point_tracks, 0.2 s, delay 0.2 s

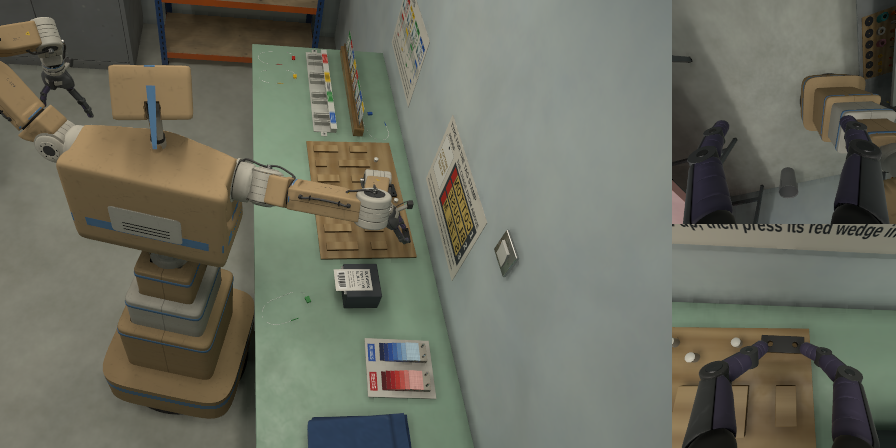R 227 28 1859, 49 48 73, 9 80 -59, 37, tips 0 -27 146, 0 27 147. L -846 -363 1757, -15 60 79, 98 22 2, 126, tips 0 75 146, 0 -74 147. Base. Camera 1528, 15 -60 -79
0: (388.1, 213.7, 1.772)
1: (402.0, 224.7, 1.876)
2: (404.8, 238.5, 1.842)
3: (0.000, -0.027, 0.146)
4: (0.000, 0.027, 0.147)
10: (56.3, 76.6, 1.663)
11: (88.4, 112.5, 1.759)
12: (42.6, 102.2, 1.756)
13: (0.000, 0.075, 0.146)
14: (0.000, -0.074, 0.147)
base: (0.000, 0.000, 0.000)

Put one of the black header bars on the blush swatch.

0: (392.5, 240.4, 1.710)
1: (407.0, 252.5, 1.809)
2: (409.1, 263.4, 1.784)
3: (0.000, 0.001, 0.135)
4: (0.000, -0.012, 0.128)
10: (56.3, 76.6, 1.663)
11: (88.5, 112.5, 1.759)
12: (42.6, 102.2, 1.756)
